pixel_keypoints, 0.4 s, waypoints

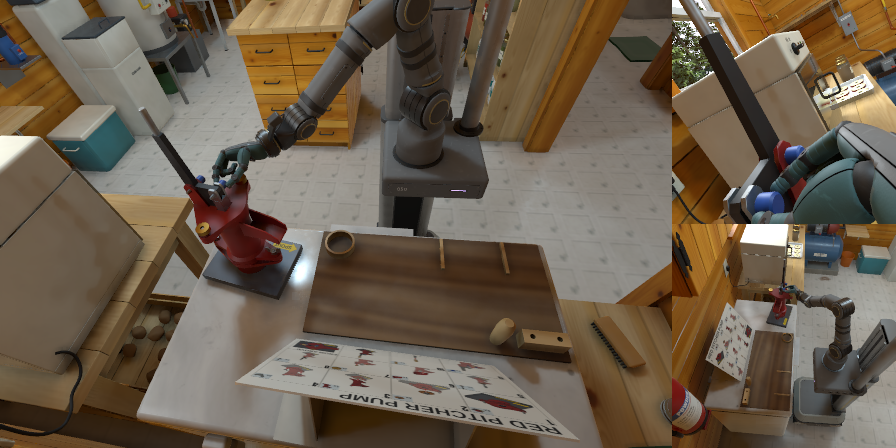R -235 -88 666, -28 89 -36, -95 -19 26, 9, tips 13 24 104, 13 53 105, 6 38 53. Base. Camera 722, -9 -63 -78

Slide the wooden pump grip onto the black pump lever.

R409368500395438498379434502t500494500i500506500m500498506 B500500500
